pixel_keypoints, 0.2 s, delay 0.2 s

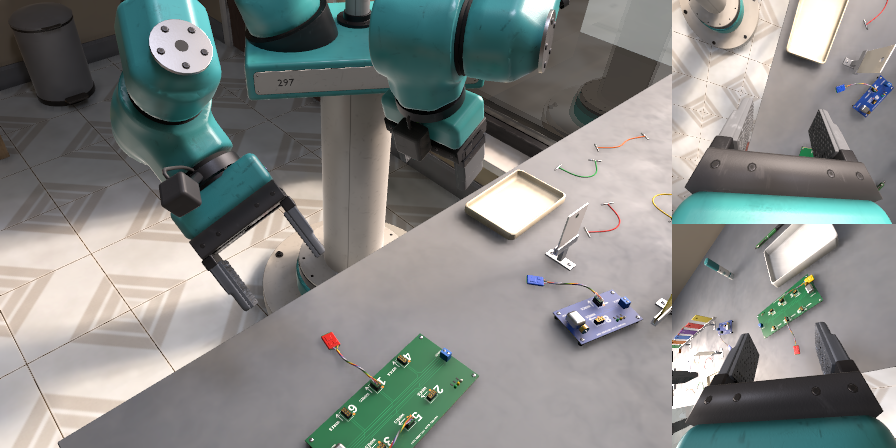R -54 44 554, 60 80 -1, -80 60 -5, 70. L 120 -76 676, 24 51 83, 74 46 -49, 70. Camera 545, 0 -74 -67

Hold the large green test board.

done
